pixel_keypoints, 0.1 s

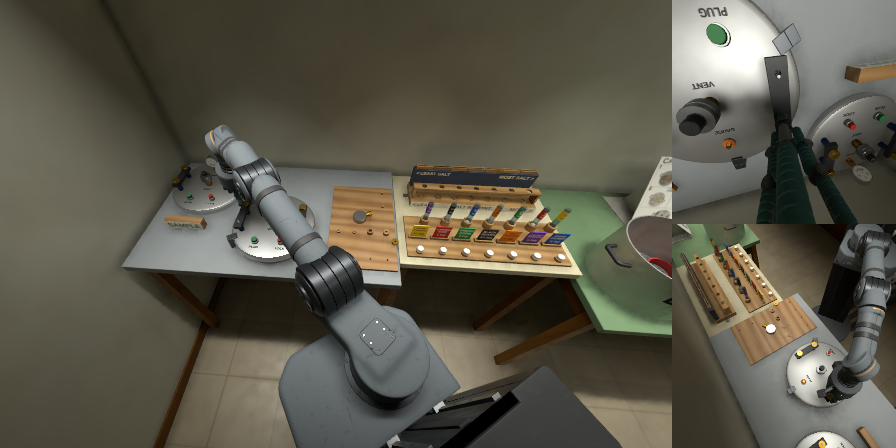R -350 -82 995, -10 51 85, -85 40 -34, 25. Base. Head -28 51. Camera 833, 0 -63 -78

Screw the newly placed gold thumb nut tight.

R402436499415462503400472496 B500500500
